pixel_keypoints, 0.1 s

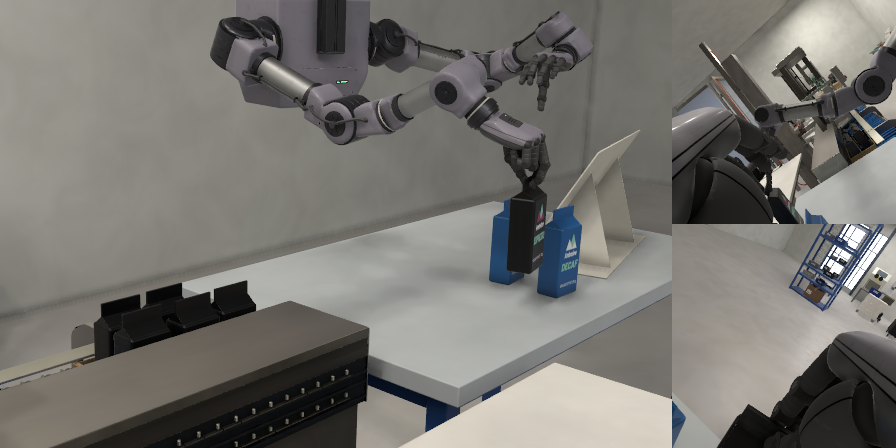R 355 -79 1643, 23 94 27, 88 -8 -47, 0, tips 15 39 124, 21 52 126, 5 50 125, -12 42 56, -28 39 51. L 461 -304 2097, -35 90 -26, 46 40 79, 96, tips 15 12 123, 26 -106 124, 5 -106 125, -16 -106 122, -40 -102 103. Base. Camera 1354, 3 -97 -24

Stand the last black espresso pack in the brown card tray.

R682331498687427499699425499t506535480i498479490m500484490r500500500l500500500 L710239500703323500688285500t500500500i500500500m500501500r500499500l500500500 B500500500
